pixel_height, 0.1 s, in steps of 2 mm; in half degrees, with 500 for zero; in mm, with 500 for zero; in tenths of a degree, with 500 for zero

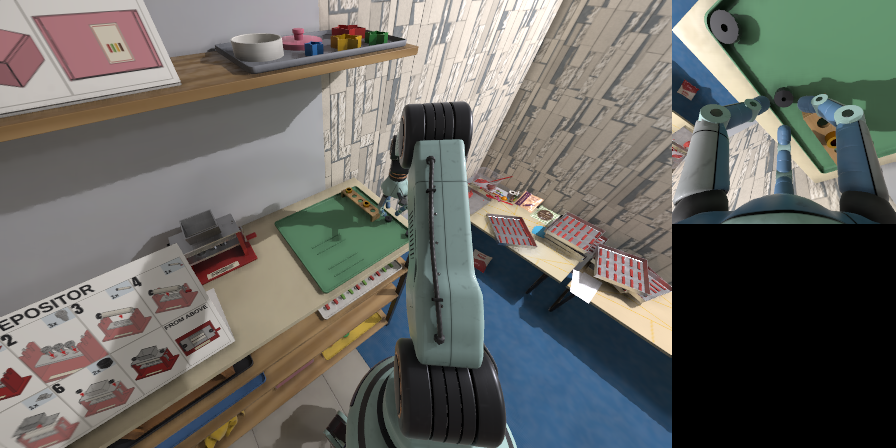R 202 634 670, -1 100 -2, -90 0 44, 38, tips 0 -27 146, 23 13 146, -23 14 146. Base. Camera 1543, 0 73 69, 100 0 0

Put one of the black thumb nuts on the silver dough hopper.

R389211450500500500501t500499500i500501500m500500500
